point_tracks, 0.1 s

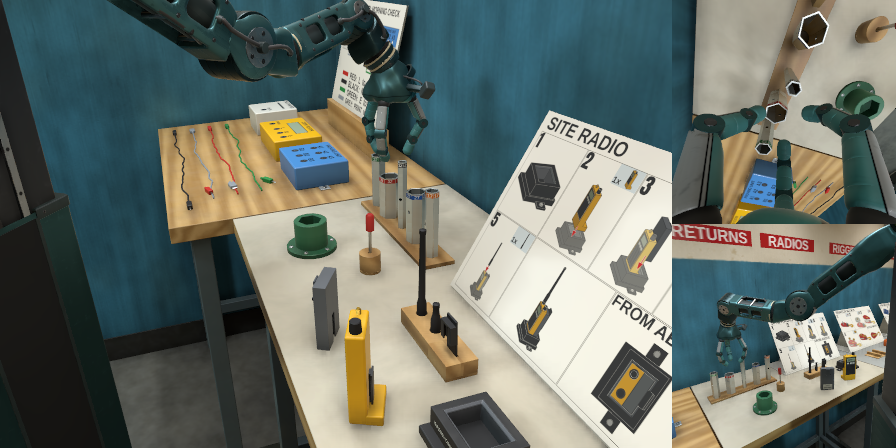R 101 -141 1085, 4 91 40, -99 10 -13, 49, tips 0 -33 152, 28 16 152, -28 16 152. Base. Camera 482, -5 -91 -42
0: (388.8, 83.0, 1.037)
1: (406.9, 146.2, 1.090)
2: (371.1, 149.3, 1.081)
3: (0.000, -0.033, 0.152)
4: (0.028, 0.016, 0.152)
5: (-0.028, 0.016, 0.152)
base: (0.000, 0.000, 0.000)

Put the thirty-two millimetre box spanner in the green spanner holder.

0: (388.6, 96.3, 1.062)
1: (406.0, 156.1, 1.121)
2: (372.6, 161.2, 1.104)
4: (0.029, 0.016, 0.152)
base: (0.000, 0.000, 0.001)
